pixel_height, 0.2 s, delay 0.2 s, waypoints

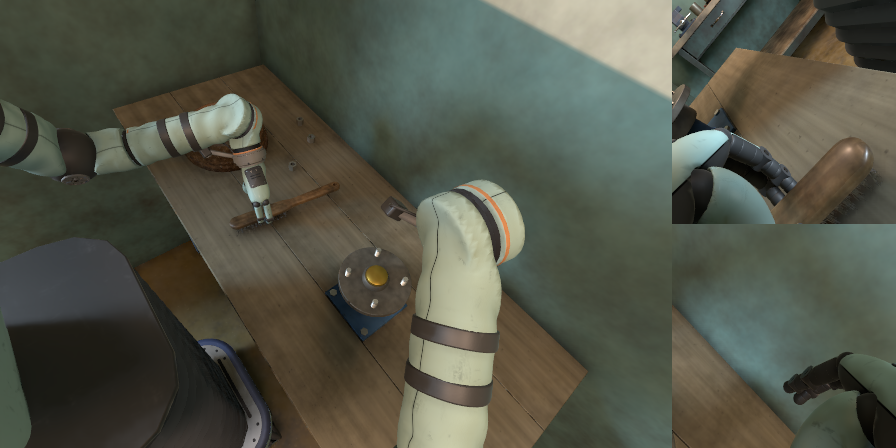R 206 408 232, 0 100 0, 79 0 62, 81, tips 13 -10 103, 18 89 104, 3 90 105. L -112 597 433, 0 100 0, -49 0 87, 24, tips 13 -22 104, 18 -58 105, 4 -59 105. Base. Camera 632, 8 82 57, 100 -10 0

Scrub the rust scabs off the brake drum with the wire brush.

R450259224500500500500t500500500 L258212035500500500486t505463481i499528488m500516494 B500500500
